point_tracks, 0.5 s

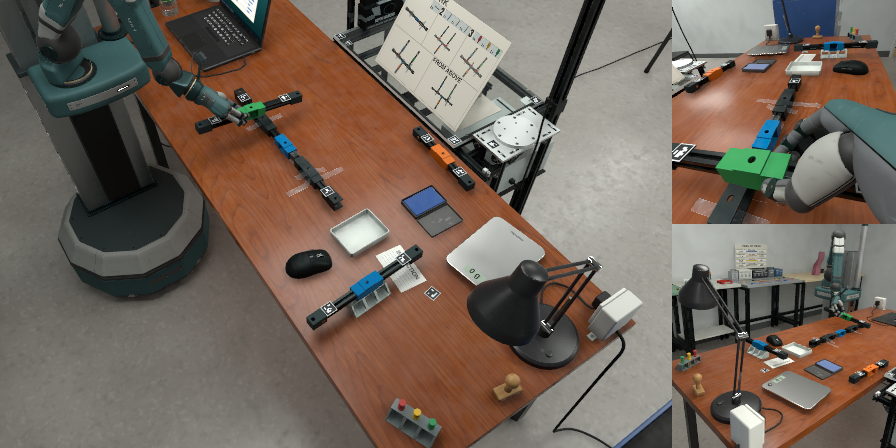R -278 -329 1738, 58 10 81, 53 70 -47, 24, tips 14 29 123, 20 68 125, 4 69 125. Base. Camera 1277, 0 -61 -79
0: (209.8, 100.1, 1.641)
1: (237.1, 106.5, 1.748)
2: (244.0, 115.7, 1.727)
3: (0.014, 0.029, 0.123)
4: (0.020, 0.068, 0.125)
5: (0.004, 0.069, 0.125)
base: (0.000, 0.000, 0.000)

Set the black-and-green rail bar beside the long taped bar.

0: (219.0, 102.2, 1.637)
1: (247.1, 109.9, 1.740)
2: (251.8, 116.2, 1.726)
3: (0.018, 0.058, 0.113)
4: (0.021, 0.048, 0.118)
5: (0.004, 0.058, 0.121)
